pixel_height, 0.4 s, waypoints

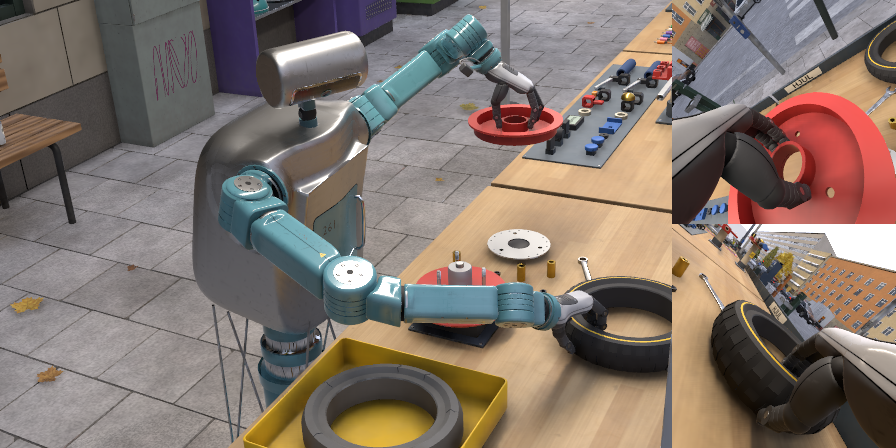R 383 978 1460, 35 91 20, 81 -41 43, 40, tips 16 13 124, 21 68 125, 5 68 125. L 340 738 1958, 0 100 0, -99 0 14, 50, tips 16 -13 124, 22 -79 126, 4 -79 126. Base. Camera 1020, -3 44 90, 100 8 0

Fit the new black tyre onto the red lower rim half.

R584311094501500498486t502534492i499478492m500487495 L514120284500500500485t502470493i499519497m501511497 B500500500
